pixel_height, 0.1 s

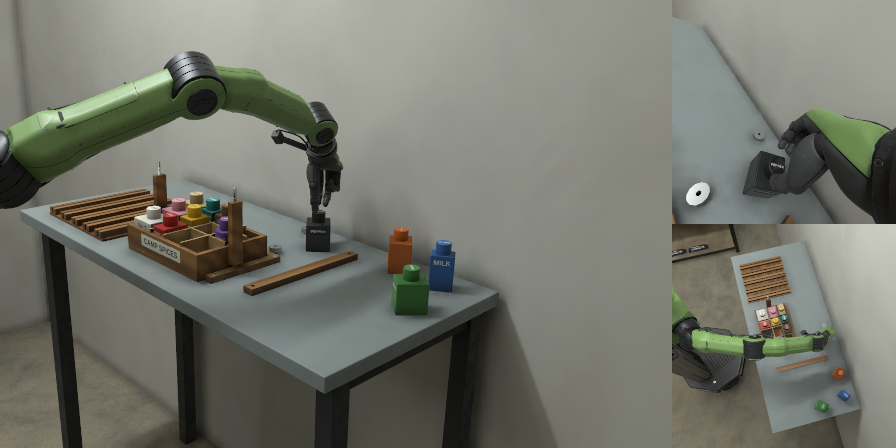R -22 453 1503, -3 100 1, 25 0 97, 40, tips 15 20 124, 24 74 125, 7 74 125, -10 40 66. Base. Camera 557, 1 32 95, 100 -4 0

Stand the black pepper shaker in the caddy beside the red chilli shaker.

R318209087500502499500t500500500r500500500 B500500500
